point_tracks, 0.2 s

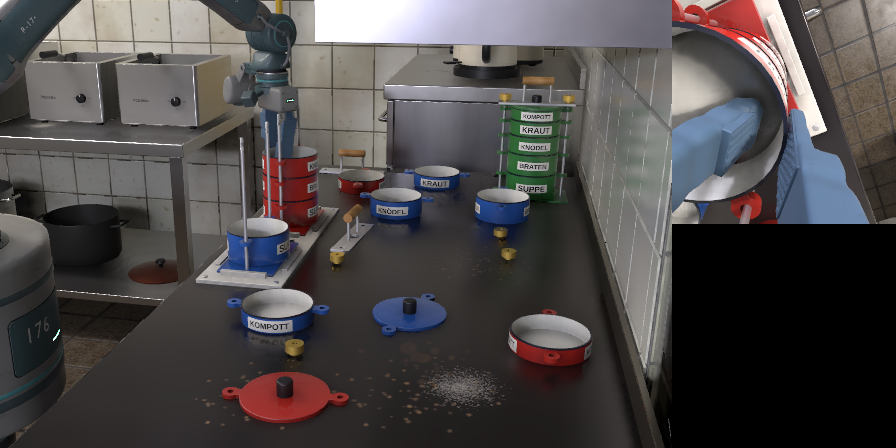R -125 -134 1590, 0 95 31, -61 -25 75, 18. Base. Camera 505, 0 -95 -32
0: (272.0, 97.9, 1.553)
1: (278.9, 158.6, 1.576)
2: (268.5, 155.2, 1.605)
base: (0.000, 0.000, 0.000)

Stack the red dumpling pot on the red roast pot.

0: (271.2, 92.8, 1.551)
1: (278.2, 153.7, 1.575)
2: (267.8, 150.4, 1.603)
